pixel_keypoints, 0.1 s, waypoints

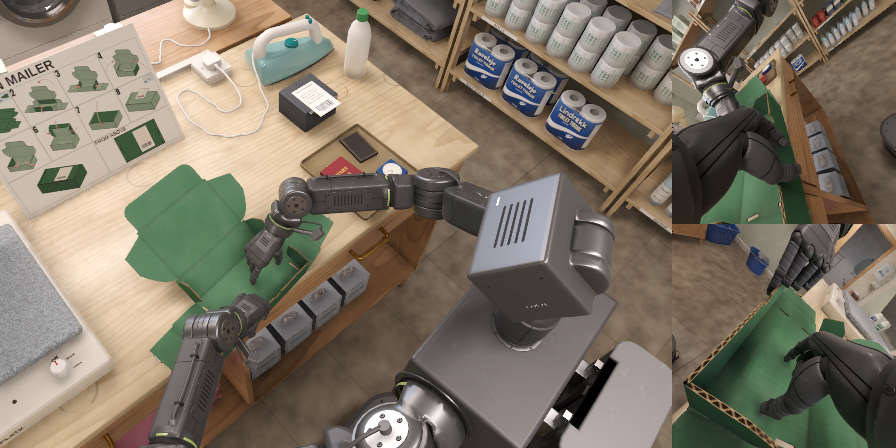R -157 106 1207, -9 55 83, -68 57 -46, 42, tips 13 3 105, 12 78 106, 5 36 62, -8 34 56, -18 33 50. L -159 205 1098, -4 49 87, -51 74 -44, 17, tips 13 -19 105, 12 -60 106, 5 -37 62, -8 -34 56, -18 -33 50. Base. Camera 1945, 9 -56 -83

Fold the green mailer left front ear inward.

R429530508437563504423580511t500510501i503491501m500500500r500500500l500500500 L422616508423656509431638506t500500500i499499500m499500500r500499499l500500499 B500500499
